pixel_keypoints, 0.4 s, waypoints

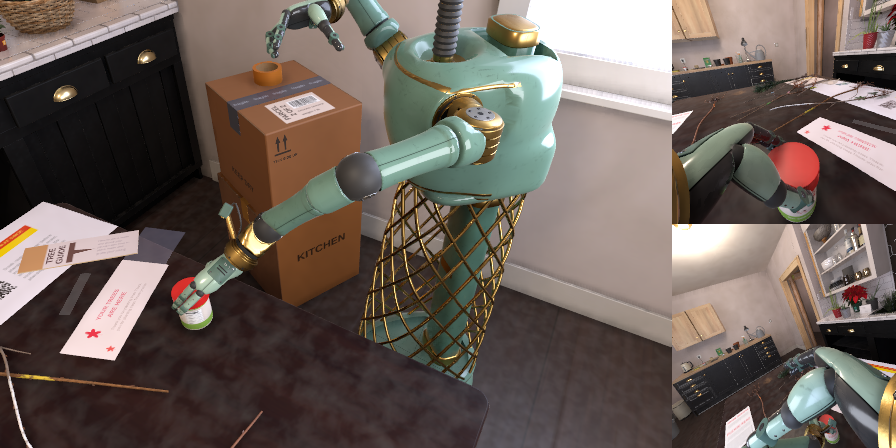R -44 -274 754, 19 86 -48, -97 10 -21, 81, tips 13 -10 103, 18 89 104, 3 90 105. L -268 128 921, -56 44 70, 44 -56 70, 62, tips 15 -6 105, 18 -81 106, 5 -79 105. Camera 1530, 0 -76 -65

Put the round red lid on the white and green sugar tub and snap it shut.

R456162499 L379560494366579490343613501t498485499i499506501m500509500
